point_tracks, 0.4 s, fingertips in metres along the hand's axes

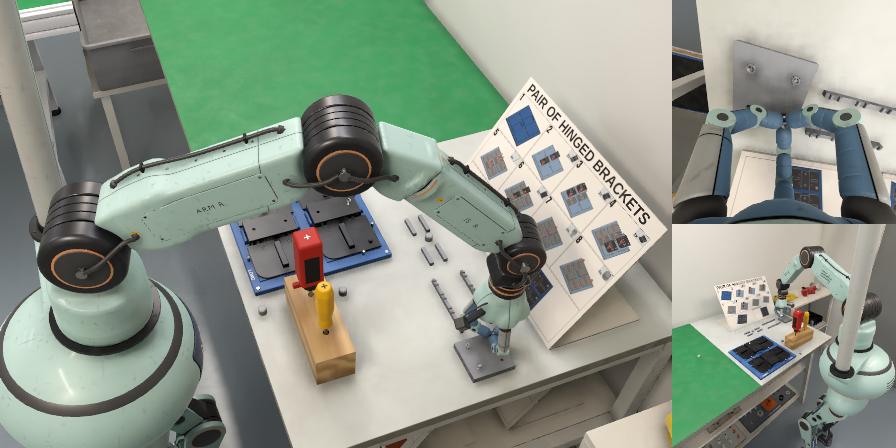R 276 201 1307, 0 67 74, -8 -74 67, 6, tips 0 -10 132, 10 5 132, -10 5 132. Base. Camera 1927, -1 -67 -74
0: (502.3, 295.9, 1.218)
1: (492.6, 342.6, 1.299)
2: (489.3, 330.3, 1.316)
3 thumb: (0.000, -0.010, 0.132)
4 index: (0.010, 0.005, 0.132)
5 middle: (-0.010, 0.005, 0.132)
base: (0.000, 0.000, 0.000)

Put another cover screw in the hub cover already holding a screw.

0: (497.5, 272.9, 1.193)
1: (487.8, 321.1, 1.274)
2: (484.7, 310.6, 1.289)
3 thumb: (0.000, -0.009, 0.132)
4 index: (0.008, 0.005, 0.130)
5 middle: (-0.008, 0.005, 0.131)
